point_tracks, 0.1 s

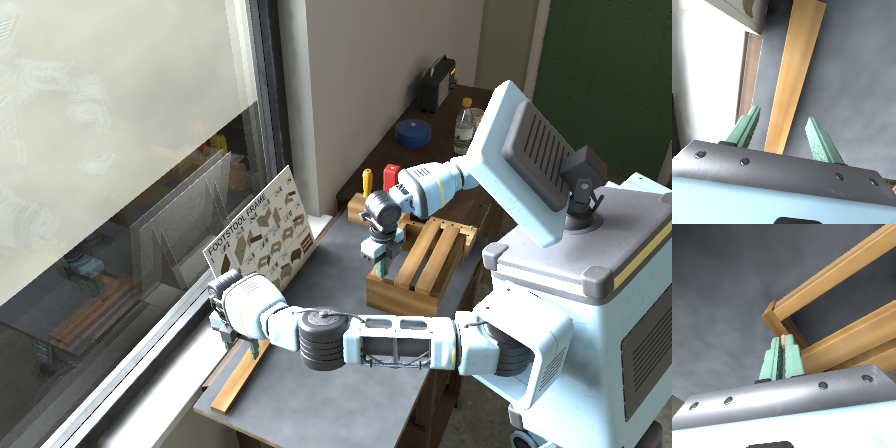R 123 126 1584, 4 79 62, 72 -45 53, 6. L -232 309 1471, 5 78 63, 92 21 -34, 64. Base. Camera 2078, -4 -78 -62
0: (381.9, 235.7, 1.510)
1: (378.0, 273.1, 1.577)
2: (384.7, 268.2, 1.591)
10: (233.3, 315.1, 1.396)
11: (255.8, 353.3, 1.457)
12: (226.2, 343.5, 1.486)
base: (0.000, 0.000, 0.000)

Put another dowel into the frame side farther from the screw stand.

0: (381.8, 238.2, 1.515)
1: (378.7, 274.8, 1.584)
2: (383.9, 271.1, 1.595)
10: (233.3, 315.0, 1.397)
11: (255.8, 353.2, 1.457)
12: (226.3, 343.4, 1.486)
